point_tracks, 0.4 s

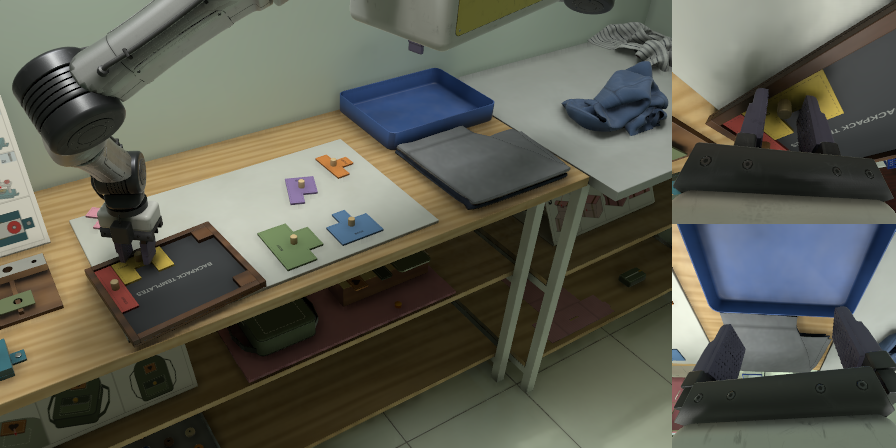R 221 -428 1590, -1 80 60, 71 -42 56, 94. L -362 52 1239, -1 80 60, 99 9 -10, 33. Base. Camera 826, 1 -80 -60
0: (434.5, -11.5, 1.518)
1: (413.8, 46.8, 1.558)
2: (444.8, 33.7, 1.622)
10: (124.8, 197.5, 1.167)
11: (150.5, 252.9, 1.237)
12: (122.4, 250.2, 1.242)
base: (0.000, 0.000, 0.000)

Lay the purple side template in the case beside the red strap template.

0: (434.5, -11.5, 1.518)
1: (413.8, 46.7, 1.558)
2: (444.8, 33.7, 1.622)
10: (126.3, 184.6, 1.157)
11: (152.9, 240.9, 1.227)
12: (122.8, 238.7, 1.231)
